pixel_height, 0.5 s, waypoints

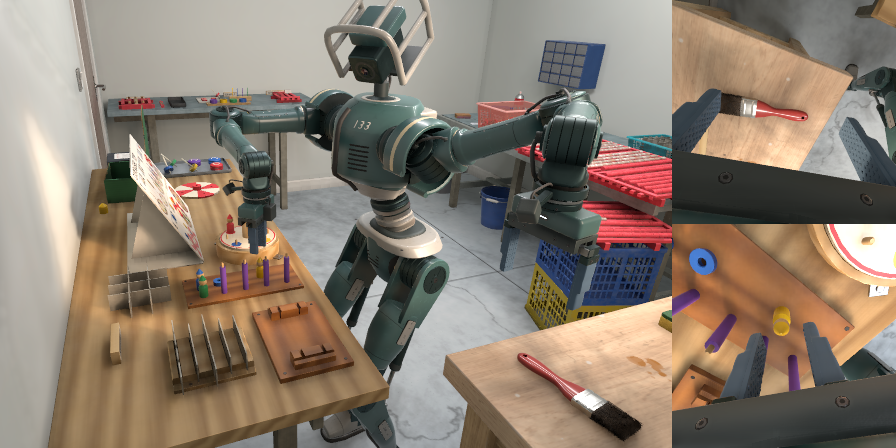R -178 548 1095, 0 100 0, 29 0 96, 36. L 310 358 624, 0 100 0, -50 0 87, 110. Base. Camera 642, 1 40 91, 100 -3 0

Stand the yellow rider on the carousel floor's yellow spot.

R259248086499503500500 L538279285 B500500500
